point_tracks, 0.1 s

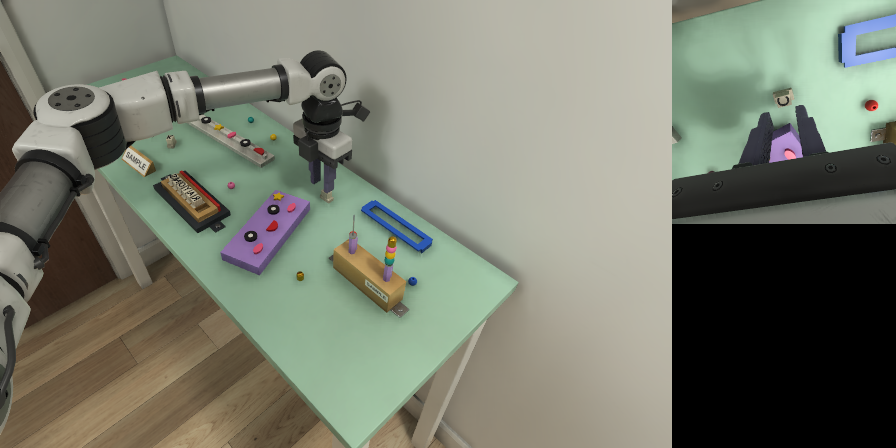R -28 -85 895, -2 70 71, 70 51 -49, 28. Base. Camera 629, 1 -70 -71
0: (320.8, 129.0, 0.810)
1: (313.0, 174.9, 0.906)
2: (329.4, 186.0, 0.883)
base: (0.000, 0.000, 0.000)

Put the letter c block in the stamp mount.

0: (322.9, 129.5, 0.812)
1: (314.7, 175.2, 0.909)
2: (331.5, 186.1, 0.886)
